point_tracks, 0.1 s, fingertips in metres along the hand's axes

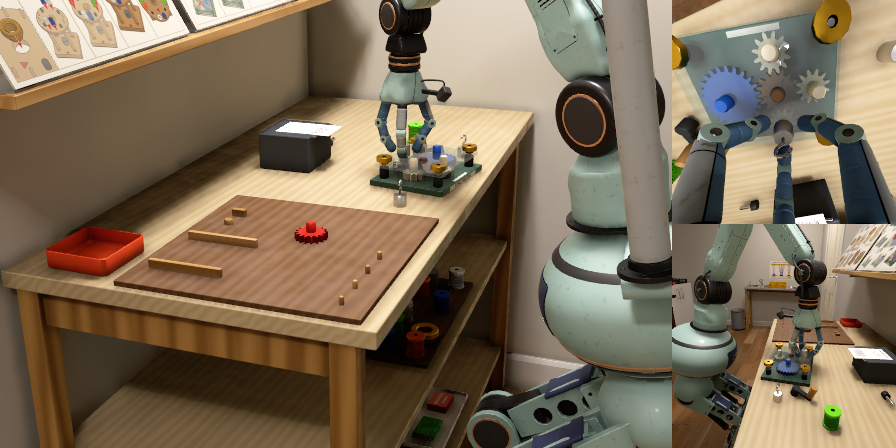R 130 -148 1755, 2 93 35, -93 14 -33, 36, tips 0 -26 146, 22 13 146, -22 13 146. Base. Camera 554, -1 -93 -36
0: (403.2, 84.3, 1.713)
1: (415.7, 144.4, 1.765)
2: (389.1, 147.7, 1.746)
3 thumb: (0.000, -0.026, 0.146)
4 index: (0.022, 0.013, 0.146)
5 middle: (-0.022, 0.013, 0.146)
base: (0.000, 0.000, 0.000)

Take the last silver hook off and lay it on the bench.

0: (403.2, 84.2, 1.713)
1: (414.0, 144.5, 1.764)
2: (390.9, 147.4, 1.747)
3 thumb: (0.000, -0.022, 0.146)
4 index: (0.018, 0.011, 0.146)
5 middle: (-0.019, 0.011, 0.146)
